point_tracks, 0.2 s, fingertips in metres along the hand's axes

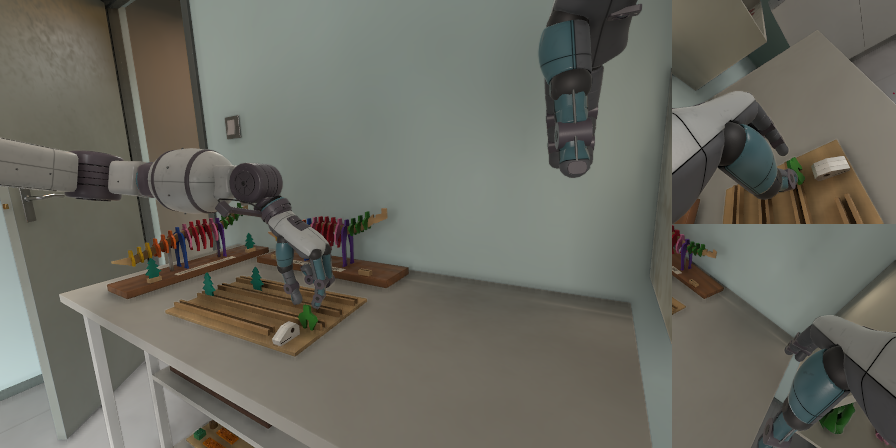R 234 -69 351, 6 98 18, 51 -19 84, 119, tips 21 -14 152, 30 130 154, 6 130 155. L -57 142 688, 6 98 19, -88 -4 47, 12, tips 22 -35 153, 23 -80 155, 9 -54 93. Base. Camera 338, -6 -98 -18
0: (576.9, 23.2, 0.329)
1: (573.6, 155.9, 0.293)
2: (566.2, 152.2, 0.410)
3 thumb: (0.021, -0.014, 0.152)
4 index: (0.030, 0.130, 0.154)
5 middle: (0.006, 0.130, 0.155)
10: (301.2, 235.9, 0.665)
11: (299.1, 294.7, 0.695)
12: (312.8, 296.9, 0.680)
13 thumb: (0.022, -0.035, 0.153)
14 index: (0.023, -0.080, 0.155)
15 middle: (0.009, -0.054, 0.093)
base: (0.000, 0.000, 0.000)

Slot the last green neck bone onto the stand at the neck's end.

0: (577.0, 23.3, 0.329)
1: (573.6, 155.9, 0.293)
2: (566.3, 152.2, 0.410)
10: (301.4, 242.7, 0.667)
11: (300.8, 301.3, 0.695)
12: (311.5, 303.1, 0.683)
13 thumb: (0.022, -0.040, 0.153)
14 index: (0.024, -0.074, 0.155)
